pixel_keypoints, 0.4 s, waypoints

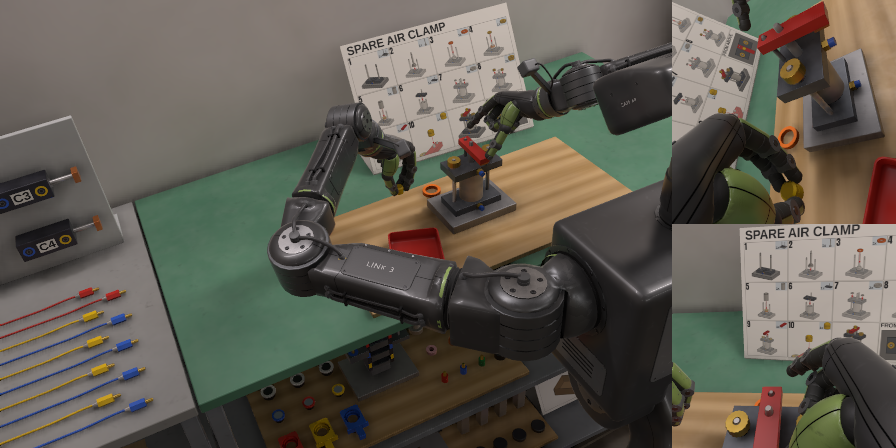R 281 -167 1296, -56 70 46, -17 -63 76, 65, tips 15 -8 124, 15 101 125, 6 43 74, -10 40 66, -21 39 60. L 124 -75 1328, 10 76 64, -68 53 -52, 10, tips 15 -34 124, 24 -58 125, 6 -59 125, -10 -43 56, -22 -42 51. Base. Camera 910, -12 -77 -63

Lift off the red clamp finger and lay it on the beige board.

R669298511649395508626367503t500504500i500497500m500500500r500500500l501500500 L551417533550492533557485530t501486496i499505498m500507496r500500500l501501501 B500500500
